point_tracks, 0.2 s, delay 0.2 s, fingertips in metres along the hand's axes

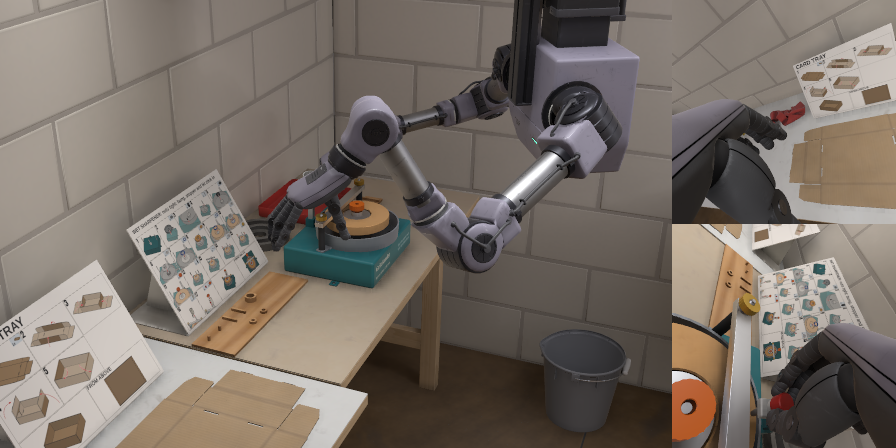R -11 -90 2531, -20 80 56, -80 20 -56, 11, tips 15 34 123, 22 60 125, 5 59 124, -12 43 56, -28 40 51. L -43 20 1535, 1 90 43, 99 -6 10, 96, tips 15 12 123, 26 -105 124, 5 -106 125, -16 -106 122, -40 -102 103. Base. Camera 1202, -1 -90 -43
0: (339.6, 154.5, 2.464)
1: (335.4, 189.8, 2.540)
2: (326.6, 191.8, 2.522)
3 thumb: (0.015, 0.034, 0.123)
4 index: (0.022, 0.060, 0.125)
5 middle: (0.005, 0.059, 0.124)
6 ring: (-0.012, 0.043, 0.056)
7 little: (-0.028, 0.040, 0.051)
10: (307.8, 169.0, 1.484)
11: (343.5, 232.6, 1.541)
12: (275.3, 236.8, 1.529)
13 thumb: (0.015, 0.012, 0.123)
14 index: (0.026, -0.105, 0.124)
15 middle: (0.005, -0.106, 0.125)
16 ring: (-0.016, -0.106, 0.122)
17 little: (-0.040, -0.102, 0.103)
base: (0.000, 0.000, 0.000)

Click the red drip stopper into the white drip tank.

0: (340.0, 152.4, 2.462)
1: (334.6, 188.3, 2.535)
2: (328.8, 189.6, 2.523)
3 thumb: (0.017, 0.054, 0.118)
4 index: (0.021, 0.050, 0.122)
5 middle: (0.005, 0.050, 0.121)
10: (307.7, 168.5, 1.483)
11: (343.4, 232.3, 1.540)
12: (275.3, 236.4, 1.529)
